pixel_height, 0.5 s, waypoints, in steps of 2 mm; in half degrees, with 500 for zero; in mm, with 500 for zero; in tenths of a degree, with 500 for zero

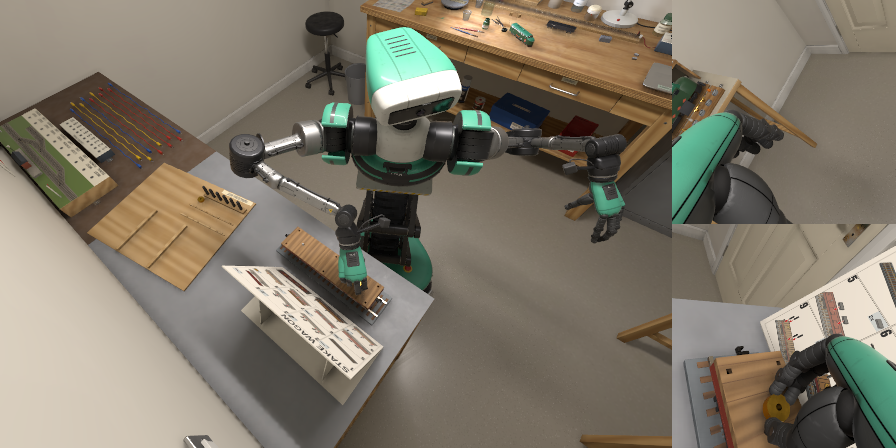R 20 888 371, 2 100 -4, 12 -4 -99, 18, tips 14 29 124, 24 63 125, 6 63 125, -10 42 56, -22 42 51. L 669 797 502, 0 100 0, -28 -1 96, 96, tips 15 12 123, 21 -106 124, 4 -106 125, -13 -107 122, -28 -104 102. Base. Camera 1826, -5 84 55, 100 5 0

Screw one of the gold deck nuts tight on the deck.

R358282469501638502485t503512497i499495499m500495498r500501499l500500500 L581221515500500500500 B500500500
